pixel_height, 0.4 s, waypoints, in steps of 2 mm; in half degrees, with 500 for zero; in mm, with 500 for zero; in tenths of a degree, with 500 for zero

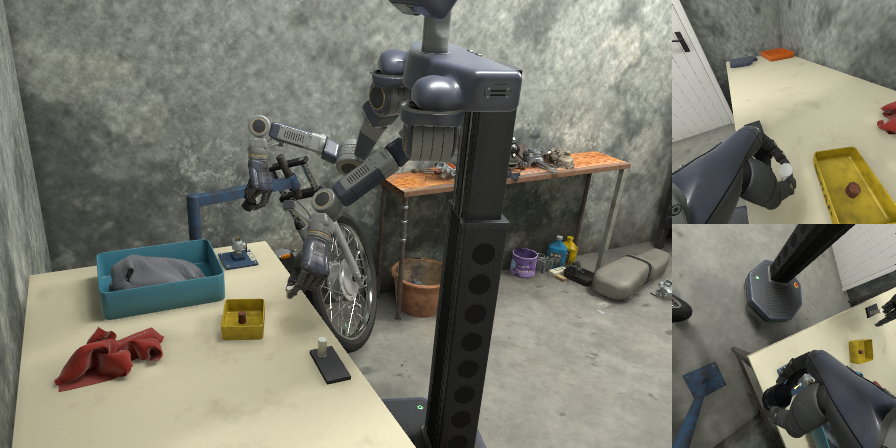R -249 675 1744, -52 84 17, 61 50 -62, 28, tips 16 25 124, 24 68 125, 6 68 124, -10 43 56, -22 42 51. L -90 722 1267, -49 86 -14, -27 0 96, 6, tips 15 -32 124, 16 -61 125, 7 -45 62, -10 -43 56, -22 -41 51. Base. Camera 1602, 1 39 92, 100 -3 0

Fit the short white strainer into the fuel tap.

R250200463500500500485t503526491i498487496m500488495r500499500l501500500 L270265444500551500494t501488497i502513496m500500500r500501500l501501501 B500500500
